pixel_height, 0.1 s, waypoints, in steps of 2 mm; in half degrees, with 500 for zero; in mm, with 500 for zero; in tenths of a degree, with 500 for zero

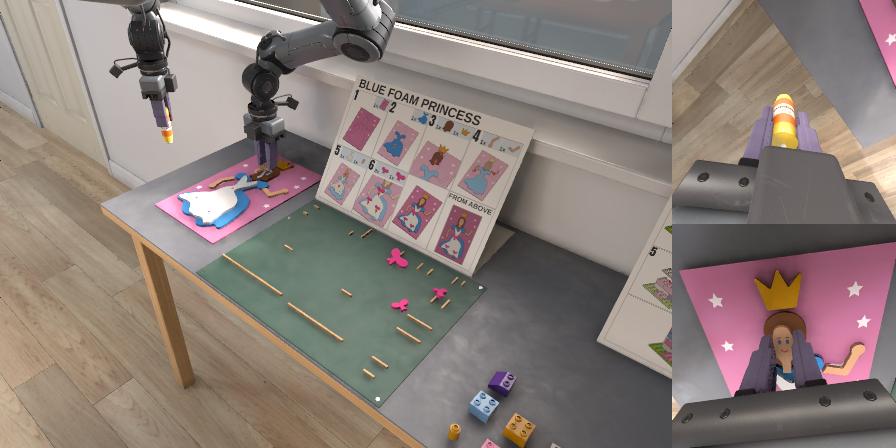R -173 639 1113, 0 100 0, 80 0 -61, 22. L -439 562 1194, -1 100 0, -2 0 -100, 26. Base. Camera 1391, 0 60 80, 100 0 0

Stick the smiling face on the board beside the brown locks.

R266163373500500500498 L163118414500500499489 B500500500
